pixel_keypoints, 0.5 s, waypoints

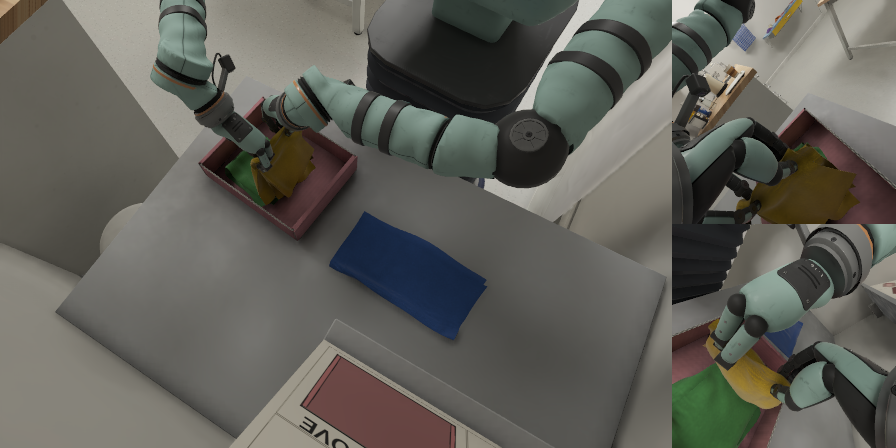R -140 -118 776, 3 37 93, 78 57 -25, 0, tips 14 35 102, 19 47 104, 3 48 104. L -95 -175 797, 3 36 93, 81 54 -24, 0, tips 13 -35 103, 17 -47 105, 3 -47 104. Base. Camera 1598, -3 -36 -93

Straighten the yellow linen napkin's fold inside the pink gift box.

R421348460431404466439412465t501512495i499491496m500497499 L453299462466368467457359467t502487495i500511496m501504498 B500500500
